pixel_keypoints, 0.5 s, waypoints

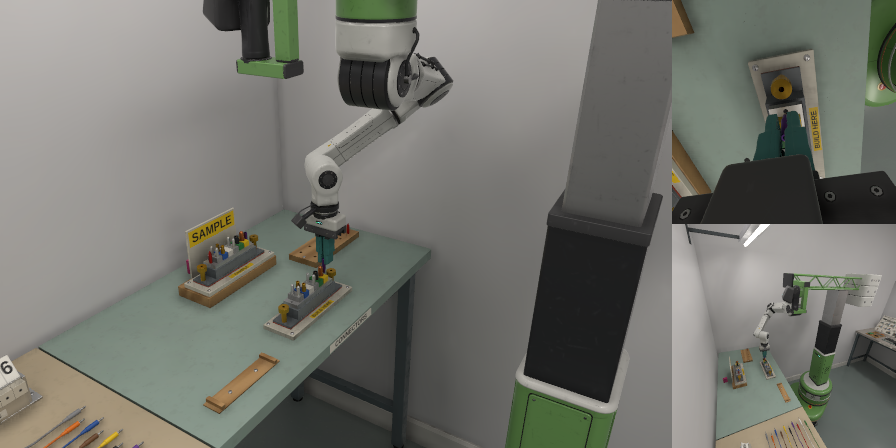R -27 85 1470, 0 90 43, 84 23 -49, 8. Base. Camera 1614, -1 -90 -43

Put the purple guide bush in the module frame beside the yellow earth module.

R488487501485549499492552502 B500500500
